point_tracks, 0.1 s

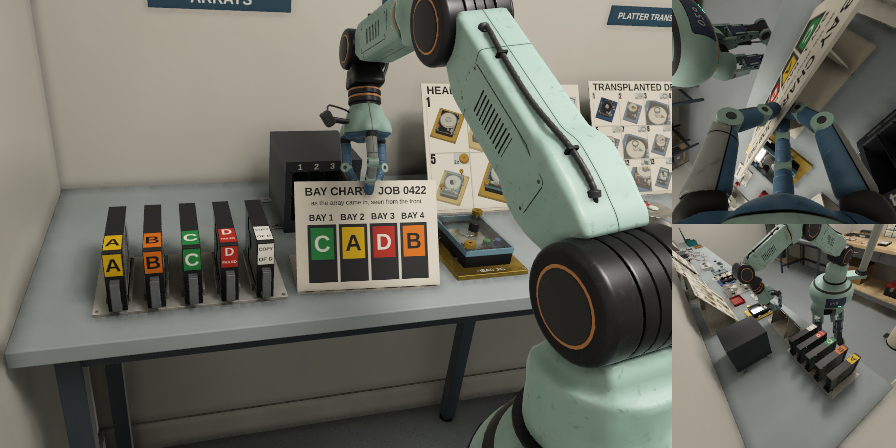R 55 -64 1029, 2 100 -5, -19 5 98, 0, tips 0 -13 145, 5 1 146, -5 1 146. Camera 560, 7 -89 -45
0: (364.2, 121.1, 1.035)
1: (367.3, 186.8, 1.019)
2: (364.6, 188.0, 1.039)
3: (0.000, -0.013, 0.145)
4: (0.005, 0.001, 0.146)
5: (-0.005, 0.001, 0.146)

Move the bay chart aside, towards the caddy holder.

0: (364.2, 121.0, 1.034)
1: (370.7, 185.2, 0.996)
2: (361.5, 189.4, 1.062)
3: (0.000, 0.016, 0.123)
4: (-0.036, -0.021, 0.101)
5: (0.034, -0.020, 0.102)
